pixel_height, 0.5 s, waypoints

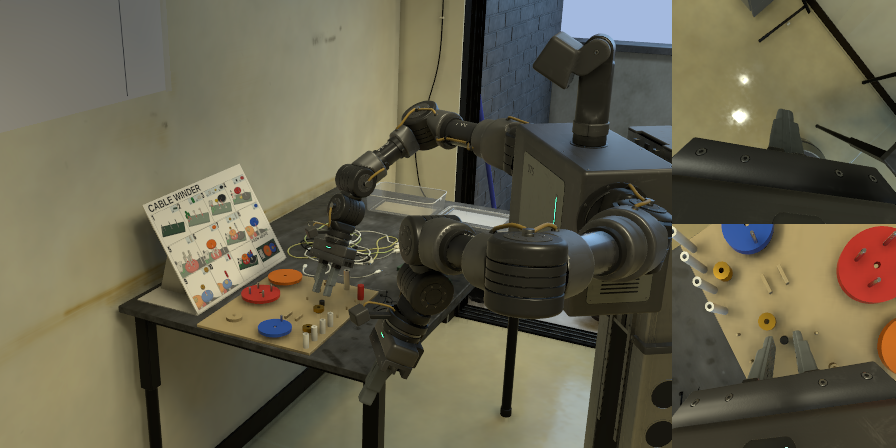R -32 874 1922, -28 90 -32, -74 1 67, 26. L 53 722 1178, -42 91 -5, -12 0 99, 0. Base. Camera 925, 0 34 94, 100 0 0

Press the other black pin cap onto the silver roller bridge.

R321297029500500500500 L366394202500500500500 B500500500
